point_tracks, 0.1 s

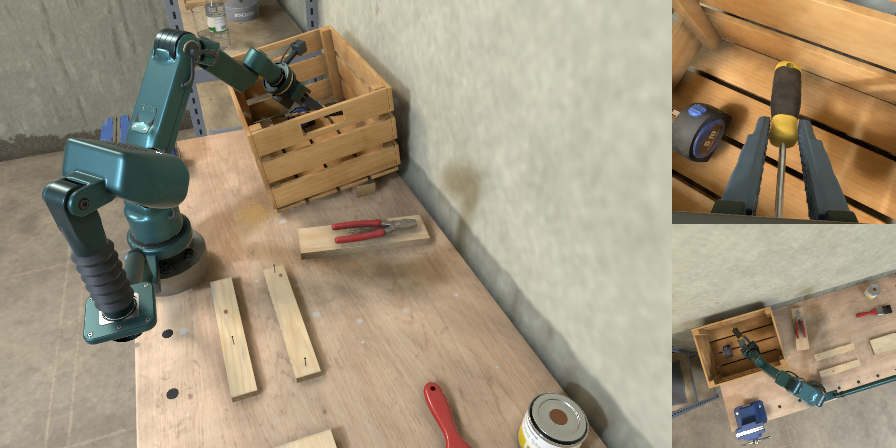R -39 -272 1183, 52 22 83, 65 53 -55, 26. Camera 682, -3 -77 -64
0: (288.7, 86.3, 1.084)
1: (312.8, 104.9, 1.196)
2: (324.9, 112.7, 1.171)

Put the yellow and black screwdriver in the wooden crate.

0: (290.2, 90.1, 1.091)
1: (314.3, 108.4, 1.202)
2: (325.9, 115.9, 1.178)
